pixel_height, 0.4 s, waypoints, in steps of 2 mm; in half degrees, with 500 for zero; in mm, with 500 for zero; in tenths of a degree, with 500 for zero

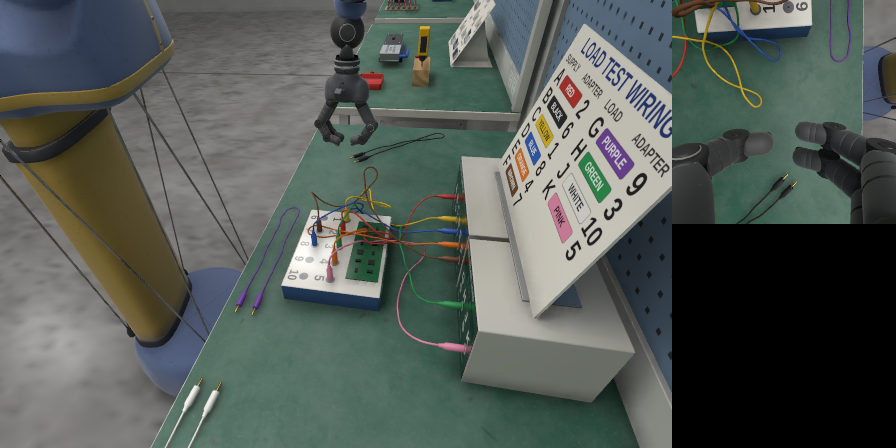R 3 472 882, -5 99 -12, -95 0 32, 20, tips 0 -22 159, 15 21 160, -15 21 160. Base. Camera 1416, -3 65 76, 100 5 0

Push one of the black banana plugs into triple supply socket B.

R347140465505412500501i500500500m500501500 B500500500
